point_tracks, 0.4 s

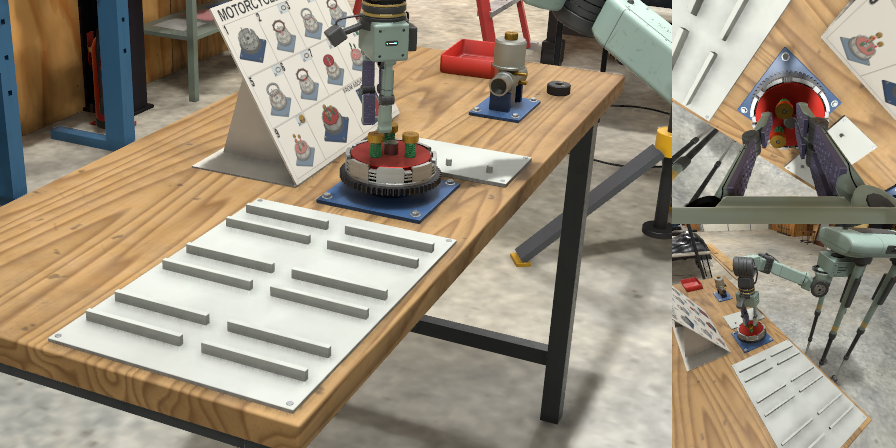R 66 -160 1627, -1 92 40, -25 -39 89, 30. Base. Camera 626, 2 -92 -40
0: (382.2, 35.5, 1.579)
1: (384.6, 120.4, 1.605)
2: (375.0, 110.1, 1.649)
base: (0.000, 0.000, 0.000)

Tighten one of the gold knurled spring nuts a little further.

0: (377.8, 43.6, 1.583)
1: (391.0, 125.1, 1.623)
2: (359.4, 120.5, 1.640)
